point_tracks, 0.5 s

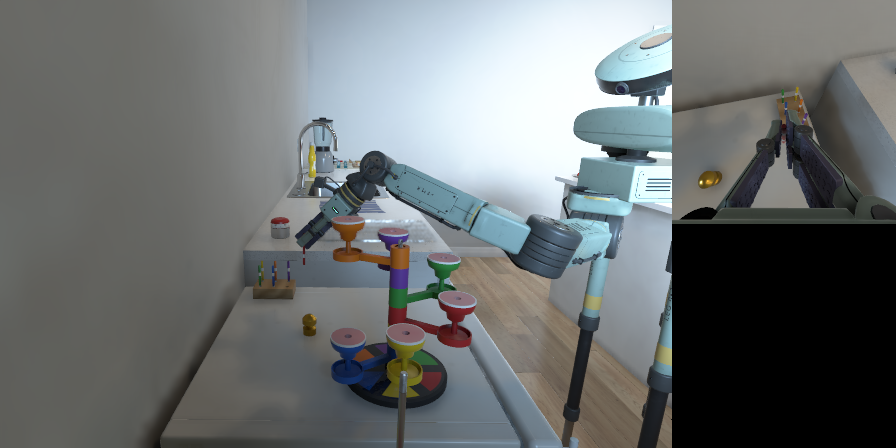R -75 37 995, -69 64 34, 24 -24 94, 4. Base. Camera 1292, 0 -97 -25
0: (338.6, 205.5, 0.954)
1: (302.2, 239.7, 0.983)
2: (305.3, 236.9, 1.006)
base: (0.000, 0.000, 0.000)

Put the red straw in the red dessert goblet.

0: (390.6, 177.6, 0.884)
1: (349.8, 215.2, 0.913)
2: (351.4, 213.2, 0.932)
